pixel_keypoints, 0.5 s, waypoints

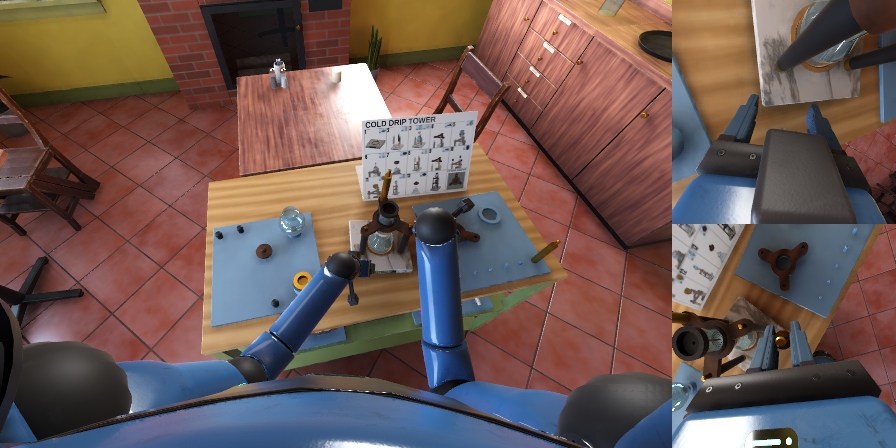R 261 40 762, 33 15 93, 75 56 -35, 21. L 76 135 921, 29 13 95, 95 6 -29, 69. Base. Head 3 57. Camera 917, 0 -54 -84

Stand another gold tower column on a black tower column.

R540459471541470474549475485 L514563500 B500500500 E500500
